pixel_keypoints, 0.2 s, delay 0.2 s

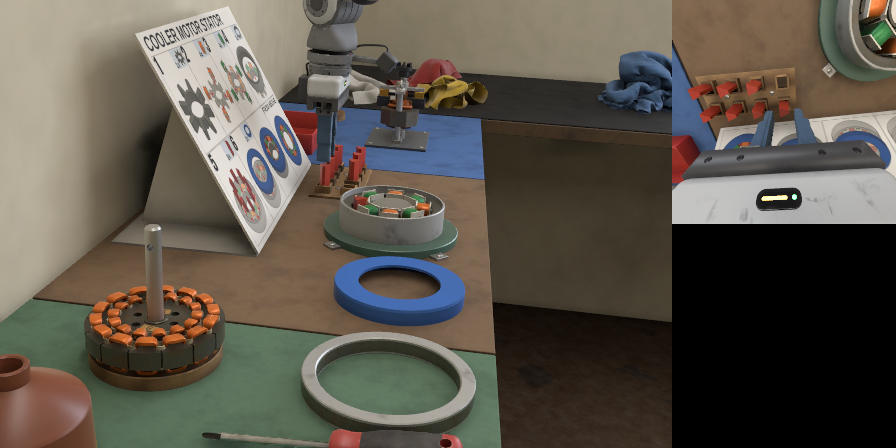R -15 -114 1210, -5 94 35, -16 34 -93, 29. Camera 382, 5 -94 -34

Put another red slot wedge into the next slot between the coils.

R492286503491394503485407503
